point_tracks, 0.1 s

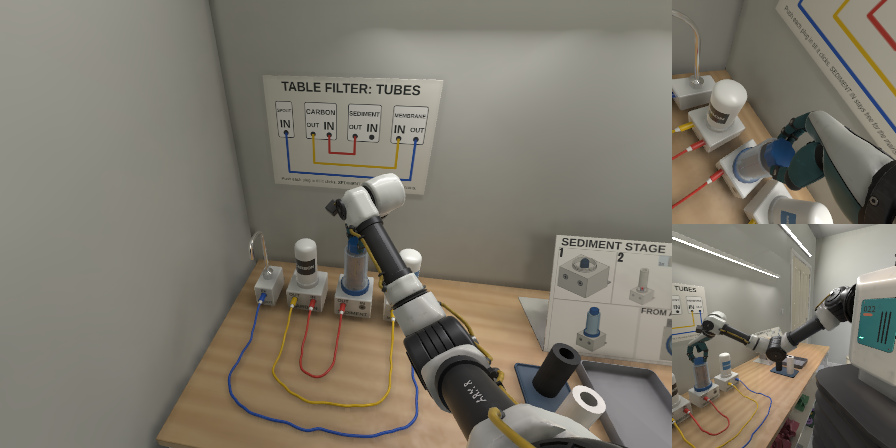R 55 50 827, 1 84 55, -27 -53 81, 36, tips 15 22 124, 24 73 125, 6 73 125, -10 42 56, -22 41 51. Base. Head -36 33. Camera 725, 0 -84 -55
0: (357.6, 202.1, 0.762)
1: (359.8, 248.5, 0.805)
2: (352.9, 236.2, 0.850)
3: (0.015, 0.022, 0.124)
4: (0.024, 0.073, 0.125)
5: (0.006, 0.073, 0.125)
6: (-0.010, 0.042, 0.056)
7: (-0.022, 0.041, 0.051)
base: (0.000, 0.000, 0.000)
head: (-0.621, 0.575)

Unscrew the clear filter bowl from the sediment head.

0: (357.7, 202.2, 0.762)
1: (361.7, 245.8, 0.815)
2: (350.4, 238.9, 0.840)
3: (0.017, 0.055, 0.113)
4: (0.021, 0.055, 0.120)
5: (0.006, 0.057, 0.120)
6: (-0.010, 0.043, 0.056)
7: (-0.021, 0.041, 0.051)
